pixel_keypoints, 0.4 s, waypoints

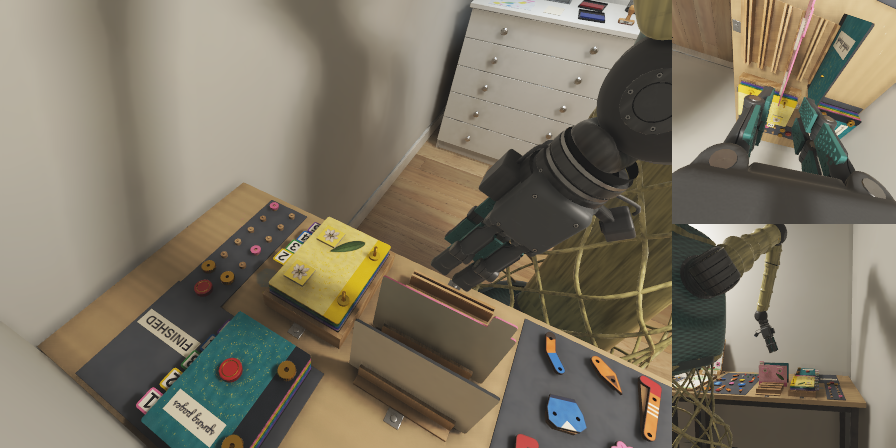R 148 36 415, -31 51 80, -52 61 -59, 35. Base. Camera 1375, 3 -69 -72

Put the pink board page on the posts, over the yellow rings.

R703475528631542510620575534 B500500500
